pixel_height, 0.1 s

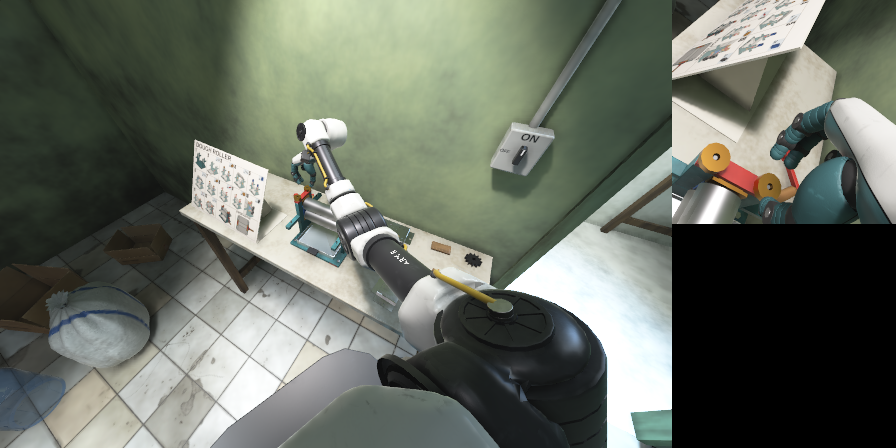R -109 485 653, 0 100 0, -85 0 52, 32, tips 15 23 124, 24 70 125, 6 70 126, -10 40 66, -22 39 60. Base. Head -34 47. Camera 720, 0 73 68, 100 0 0

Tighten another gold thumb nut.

R306181229500482500499t500500500i500500500m500501500r500500500l500500500 B500500500 E501500
